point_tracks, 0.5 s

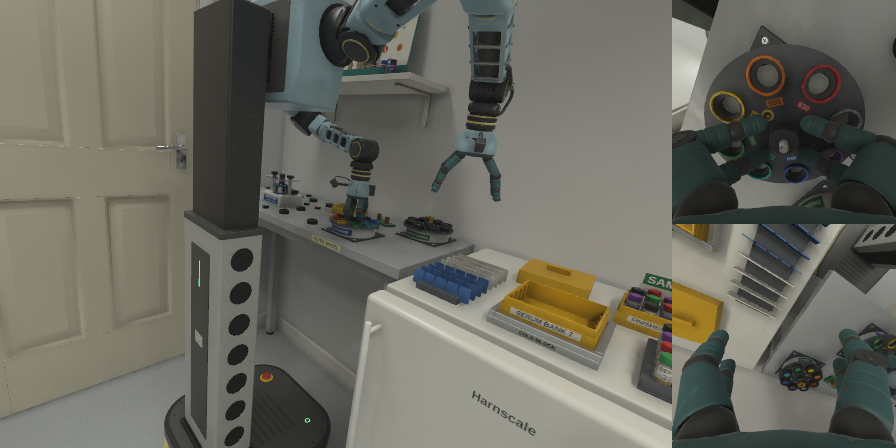R 297 -81 764, -7 91 41, -95 -18 24, 112, tips 19 -66 131, 19 66 131, -19 66 131, -19 -66 131. L 57 -4 1032, -12 96 24, 24 -21 95, 28, tips 19 22 109, 19 -23 109, -19 -22 109, -19 22 109. Base. Camera 1130, 11 -96 -25
0: (476.9, 134.6, 0.716)
1: (495.0, 192.3, 0.749)
2: (434.9, 183.5, 0.780)
3: (0.019, -0.066, 0.131)
4: (0.019, 0.066, 0.131)
5: (-0.019, 0.066, 0.131)
6: (-0.019, -0.066, 0.131)
10: (358.6, 183.2, 1.003)
11: (354.8, 220.0, 1.054)
12: (351.9, 223.2, 1.009)
13: (0.019, 0.022, 0.109)
14: (0.019, -0.023, 0.109)
15: (-0.019, -0.022, 0.109)
16: (-0.019, 0.022, 0.109)
base: (0.000, 0.000, 0.000)

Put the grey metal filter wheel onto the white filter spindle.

10: (359.4, 178.7, 1.002)
11: (355.7, 215.8, 1.053)
12: (353.3, 218.7, 1.011)
13: (0.019, 0.020, 0.109)
14: (0.019, -0.020, 0.109)
15: (-0.019, -0.021, 0.109)
16: (-0.019, 0.020, 0.109)
